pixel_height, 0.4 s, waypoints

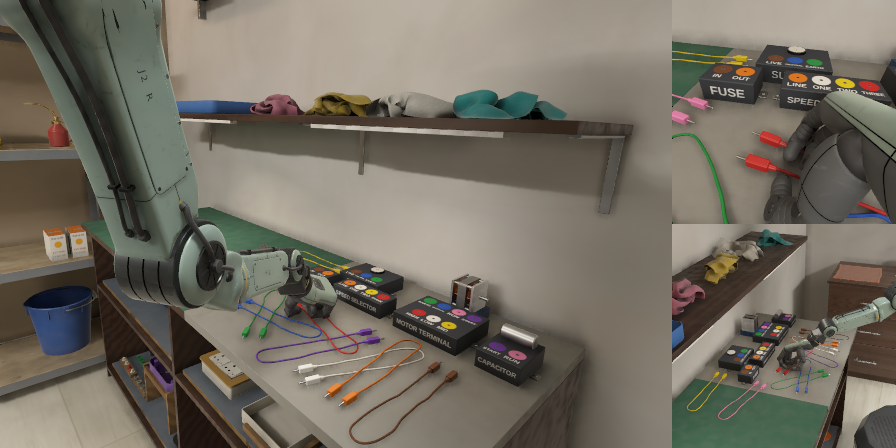R -65 468 935, -27 86 43, 84 0 54, 10, tips 22 36 129, 24 77 131, 8 53 90, -13 48 80. Base. Camera 468, 1 25 97, 100 -3 0

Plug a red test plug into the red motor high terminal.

R302311000501499501501t500499500i500499500m500499500r499500500 B500500500
